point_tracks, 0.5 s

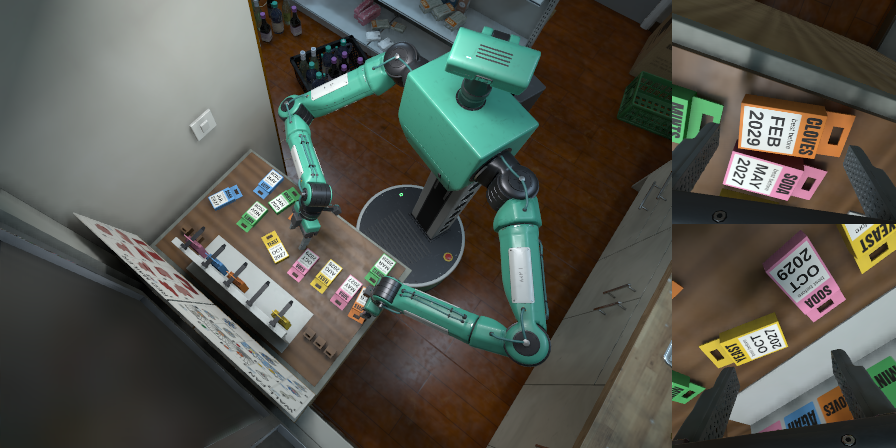R -128 41 1368, -35 61 71, 40 78 -48, 76. L 117 255 1358, -15 29 94, -49 81 -33, 102. Base. Camera 1441, 1 -36 -93
0: (307.4, 212.6, 1.282)
1: (291.7, 224.1, 1.391)
2: (301.9, 246.9, 1.344)
10: (379.3, 295.2, 1.244)
11: (361.6, 316.0, 1.337)
12: (378.6, 284.1, 1.378)
base: (0.000, 0.000, 0.000)

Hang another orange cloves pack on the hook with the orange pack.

0: (306.6, 235.8, 1.271)
1: (294.7, 241.5, 1.389)
2: (311.7, 262.9, 1.360)
10: (379.5, 295.4, 1.246)
11: (362.0, 315.9, 1.340)
12: (378.9, 284.0, 1.379)
